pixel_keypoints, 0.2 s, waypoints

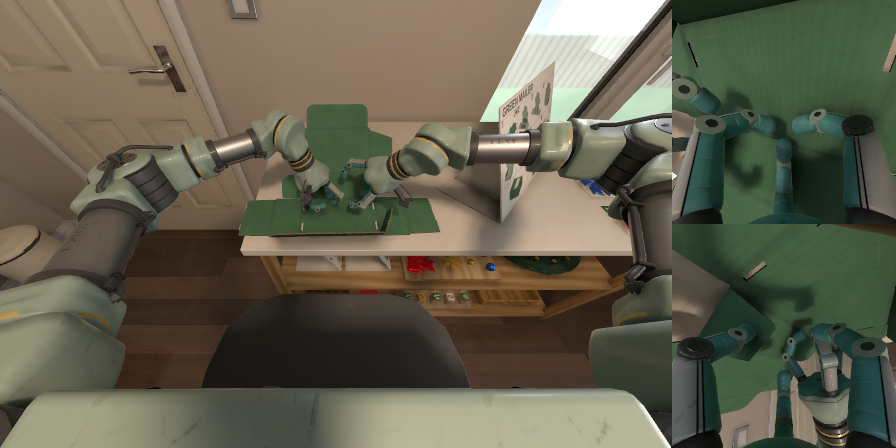R 53 -98 615, -52 17 84, -82 19 -55, 73, tips 0 -44 146, 39 22 146, -39 22 147. L -18 -60 654, 40 57 72, -80 59 -3, 21, tips 0 19 133, 16 -9 132, -16 -10 132. Base. Head 0 52. Camera 488, 0 -62 -79

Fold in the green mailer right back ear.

R557405441536430449511434452t500501500i500500500m500500500 L473428510486479509499464508t500507503i500500500m500500500 B500500500 E500500
